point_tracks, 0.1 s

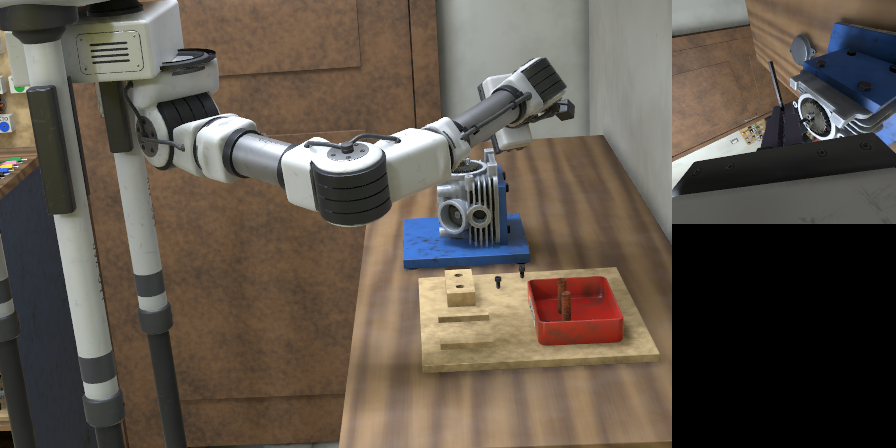R 237 -147 1806, -22 22 95, 23 96 -17, 4. Base. Camera 657, -8 -94 -32
0: (509.5, 108.0, 1.692)
1: (480.1, 124.5, 1.808)
2: (483.9, 138.7, 1.804)
base: (0.000, 0.000, 0.000)

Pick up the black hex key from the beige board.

0: (502.5, 111.0, 1.687)
1: (482.1, 127.4, 1.805)
2: (484.5, 139.3, 1.801)
